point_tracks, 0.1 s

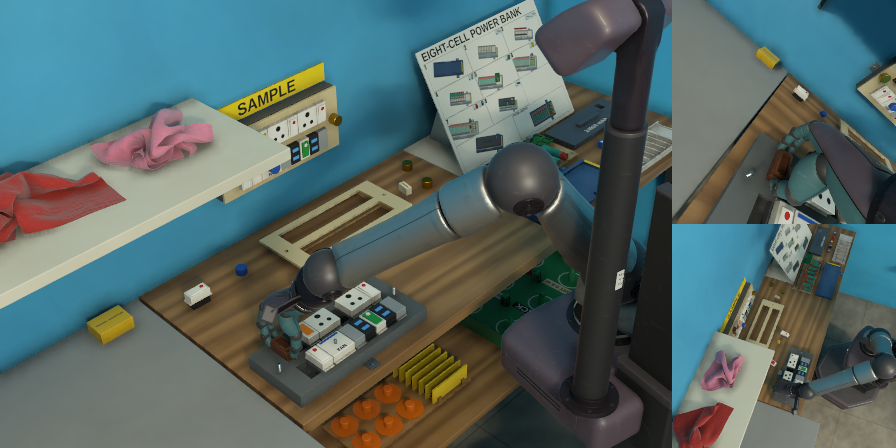R -92 211 1631, 5 83 56, -69 -38 62, 39, tips 15 21 124, 23 75 126, 6 75 125, -10 43 56, -22 42 51. Base. Camera 1148, -5 -82 -57
0: (276.4, 290.1, 1.564)
1: (293.7, 351.9, 1.613)
2: (271.4, 336.3, 1.649)
3: (0.015, 0.021, 0.124)
4: (0.023, 0.075, 0.126)
5: (0.006, 0.075, 0.125)
6: (-0.010, 0.043, 0.056)
7: (-0.022, 0.042, 0.051)
base: (0.000, 0.000, 0.000)

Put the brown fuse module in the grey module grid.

0: (276.3, 289.3, 1.563)
1: (293.5, 351.3, 1.612)
2: (271.4, 336.0, 1.649)
3: (0.015, 0.019, 0.124)
5: (0.006, 0.076, 0.125)
6: (-0.011, 0.043, 0.056)
7: (-0.022, 0.042, 0.050)
